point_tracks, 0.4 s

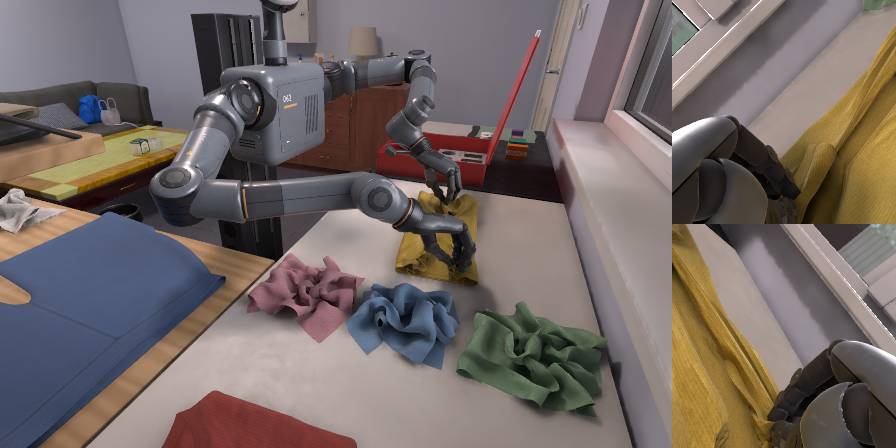R 229 77 726, 35 89 31, 92 -38 6, 0, tips 18 47 120, 25 58 124, 6 58 124, -13 52 121. L 289 -68 982, 19 90 38, -79 -9 60, 0, tips 17 -46 120, 24 -58 125, 6 -55 124, -13 -51 121. Base. Camera 1199, 0 -88 -47
0: (434.3, 207.3, 0.689)
1: (445.8, 263.5, 0.725)
2: (454.9, 259.6, 0.726)
3: (0.018, 0.047, 0.120)
4: (0.025, 0.058, 0.124)
5: (0.006, 0.058, 0.124)
6: (-0.013, 0.052, 0.121)
10: (438.7, 154.1, 0.936)
11: (438.8, 197.5, 0.988)
12: (446.0, 197.8, 0.976)
13: (0.017, -0.046, 0.120)
14: (0.024, -0.058, 0.125)
15: (0.006, -0.055, 0.124)
16: (-0.013, -0.051, 0.121)
base: (0.000, 0.000, 0.000)

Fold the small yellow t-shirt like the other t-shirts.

0: (432.3, 207.4, 0.689)
1: (443.9, 263.6, 0.726)
2: (453.0, 259.7, 0.727)
3: (0.017, 0.037, 0.123)
4: (0.025, 0.059, 0.124)
5: (0.006, 0.060, 0.124)
6: (-0.014, 0.060, 0.121)
10: (437.4, 154.0, 0.938)
11: (437.5, 197.4, 0.990)
12: (444.7, 197.7, 0.978)
13: (0.017, -0.038, 0.123)
14: (0.024, -0.057, 0.125)
15: (0.006, -0.059, 0.125)
16: (-0.014, -0.059, 0.121)
